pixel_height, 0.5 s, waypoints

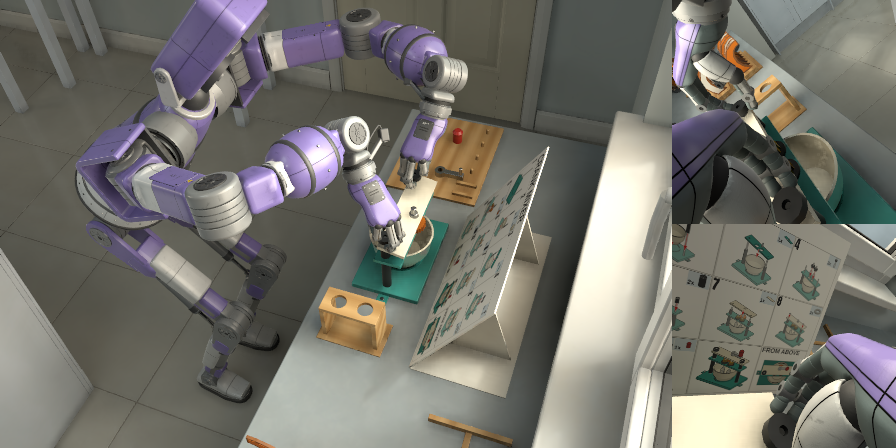R 6 1116 949, 0 100 0, 49 0 -87, 32, tips 15 23 124, 24 69 125, 6 70 125, -10 42 57. L 78 1116 1118, 0 100 1, 51 -1 86, 32, tips 14 -24 125, 24 -70 126, 7 -72 125, -10 -43 57. Base. Camera 1287, -6 75 66, 100 8 0

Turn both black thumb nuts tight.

R384235172500383500504t500499500i500504501m501502500r500498509 L414172172499383499504t501503500i500498500m500500500r500502509 B500500500
